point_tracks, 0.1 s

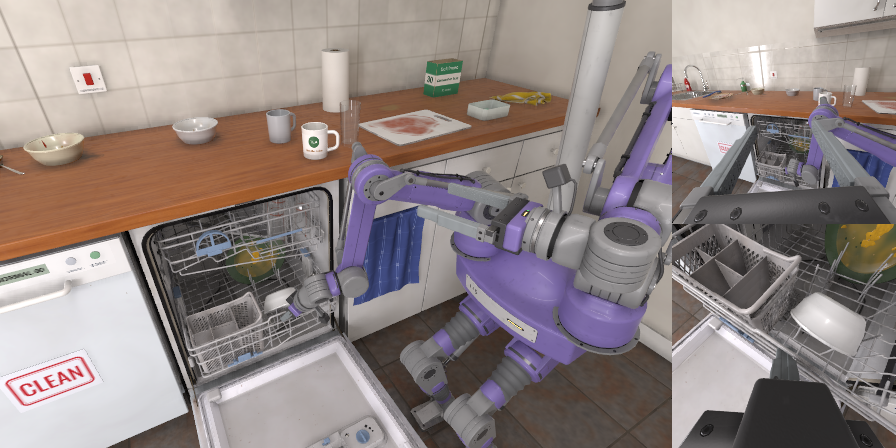R -168 306 1232, -49 51 70, 53 -47 71, 0. L 169 -38 601, -72 -32 62, 69 -44 58, 80. Camera 1382, -1 -84 -55
0: (299.3, 303.2, 1.147)
1: (281.8, 318.3, 1.225)
2: (285.7, 314.4, 1.239)
10: (516.8, 223.1, 0.527)
11: (456.1, 187.4, 0.630)
12: (423.1, 212.5, 0.572)

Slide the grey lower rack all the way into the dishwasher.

0: (294.2, 294.0, 1.178)
1: (277.5, 309.1, 1.256)
2: (281.3, 305.3, 1.270)
10: (516.9, 223.1, 0.527)
11: (456.1, 187.4, 0.630)
12: (423.2, 212.4, 0.572)
